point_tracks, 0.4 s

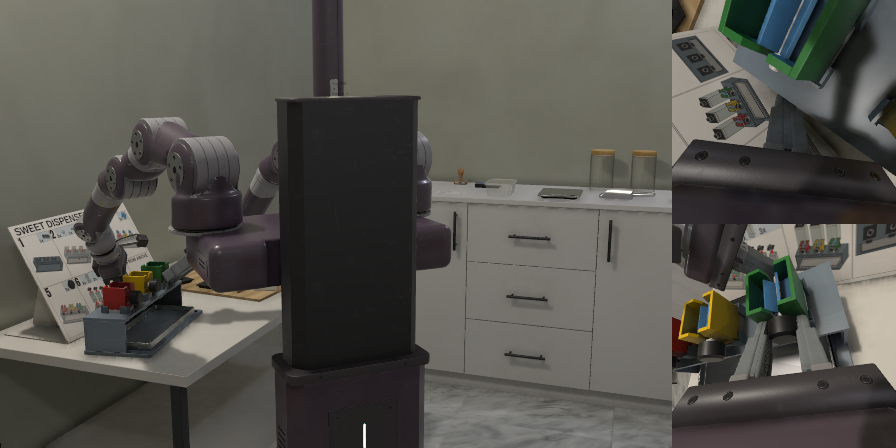R -408 128 1885, -81 58 10, 17 7 98, 31. L -523 167 1905, 20 73 65, 14 64 -76, 0. Base. Camera 592, -1 -98 -19
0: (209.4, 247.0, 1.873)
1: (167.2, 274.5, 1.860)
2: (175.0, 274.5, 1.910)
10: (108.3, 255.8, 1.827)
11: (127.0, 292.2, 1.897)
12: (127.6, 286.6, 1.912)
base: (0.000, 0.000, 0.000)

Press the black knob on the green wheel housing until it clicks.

0: (208.8, 247.4, 1.875)
1: (167.3, 274.8, 1.866)
2: (173.7, 274.9, 1.907)
10: (108.6, 255.8, 1.827)
11: (127.4, 292.2, 1.897)
12: (127.9, 286.7, 1.913)
